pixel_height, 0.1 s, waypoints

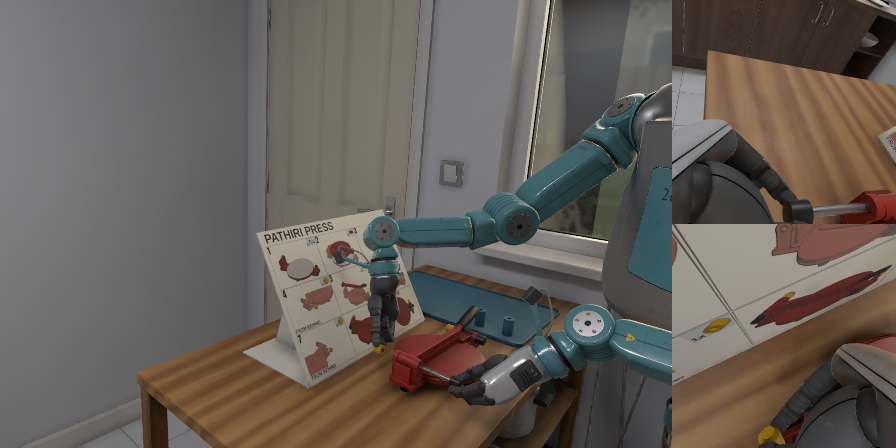R 100 403 802, -14 52 -84, 37 81 45, 4, tips 16 34 124, 16 61 125, 7 45 62. L 225 408 683, -49 54 69, 62 -34 71, 6, tips 15 -32 124, 15 -61 126, 7 -45 63. Base. Camera 466, 1 21 98, 100 -4 0

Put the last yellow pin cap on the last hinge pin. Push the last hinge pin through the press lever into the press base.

R378343063500500500496t501513495i502488496m500500500 L457382058500500500494t501486496i502515495m500500500 B500500500
